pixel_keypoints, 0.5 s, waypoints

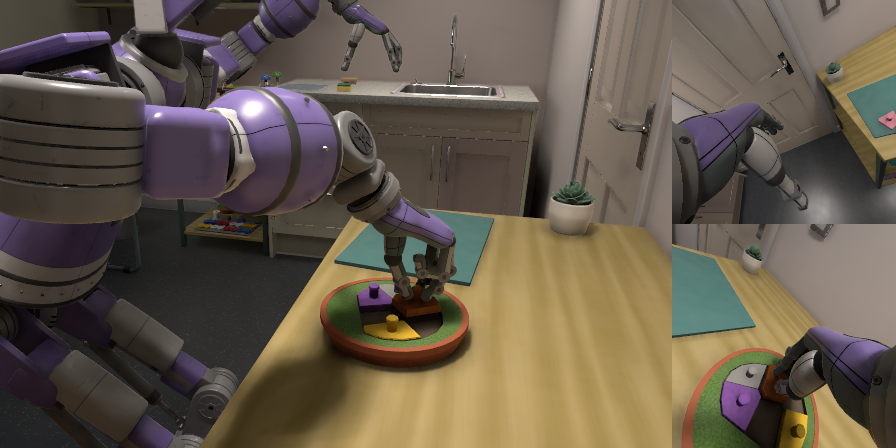R 104 83 707, 3 92 38, 98 -11 19, 5, tips 15 35 124, 24 54 126, 6 57 125, -10 40 63. L 80 -365 1273, -1 94 35, -100 -3 6, 96, tips 15 12 123, 21 -106 124, 4 -106 125, -13 -107 122. Base. Camera 381, 1 -94 -35

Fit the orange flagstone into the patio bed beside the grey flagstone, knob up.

R582475509572605509586602508t501505499i499496499m500499499r500500500 L535181500
